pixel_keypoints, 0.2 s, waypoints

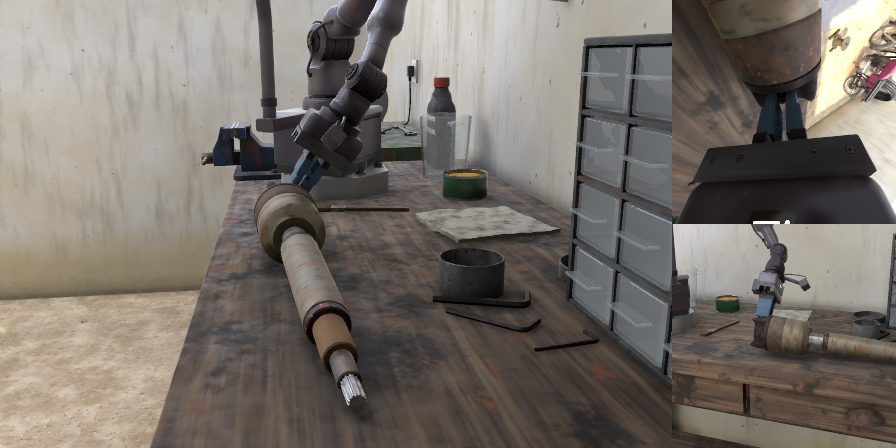R -54 -66 1027, -55 81 19, -82 -48 -30, 9. Camera 1169, -2 -97 -25

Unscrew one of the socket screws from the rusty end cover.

R532378521469446503463431504
